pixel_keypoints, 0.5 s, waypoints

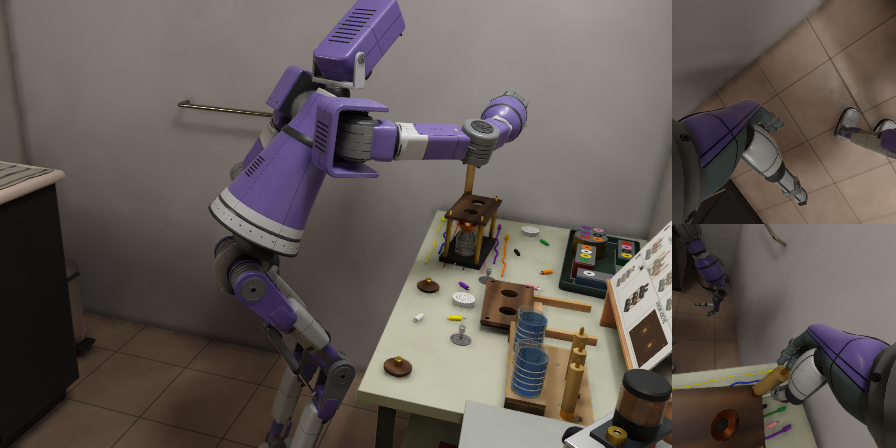R 421 -192 1897, -6 93 37, -56 -33 76, 33, tips 15 23 124, 24 70 125, 6 71 125, -10 40 66. L -248 239 2162, -28 82 -50, -4 -53 -85, 96, tips 15 12 123, 21 -106 124, 4 -106 125, -13 -107 122. Base. Camera 1512, 5 -93 -37

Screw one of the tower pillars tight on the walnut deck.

R640348500644409503626403498t500500500i500499500m500500499r500501499 L440557500 B500500500
